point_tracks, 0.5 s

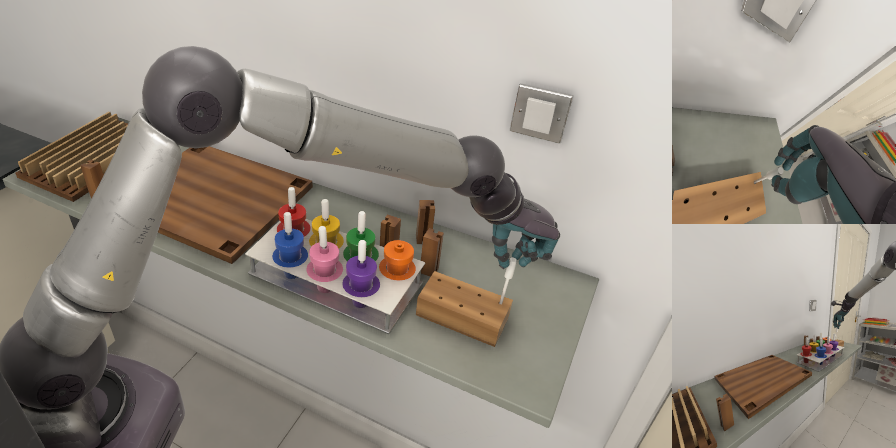R 273 52 912, 1 77 63, 93 -24 28, 13, tips 15 33 125, 24 60 126, 6 61 125, -9 40 66, -21 39 59. Base. Camera 762, -1 -78 -63
0: (527.5, 194.3, 0.836)
1: (503.0, 259.7, 0.907)
2: (521.1, 254.3, 0.916)
3: (0.015, 0.033, 0.125)
4: (0.024, 0.060, 0.126)
5: (0.006, 0.061, 0.125)
6: (-0.009, 0.040, 0.066)
7: (-0.021, 0.039, 0.059)
base: (0.000, 0.000, 0.000)

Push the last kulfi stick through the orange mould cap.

0: (526.2, 198.1, 0.840)
1: (505.5, 261.9, 0.913)
2: (516.5, 258.6, 0.918)
3: (0.015, 0.040, 0.123)
4: (0.024, 0.054, 0.125)
5: (0.007, 0.057, 0.125)
6: (-0.010, 0.040, 0.064)
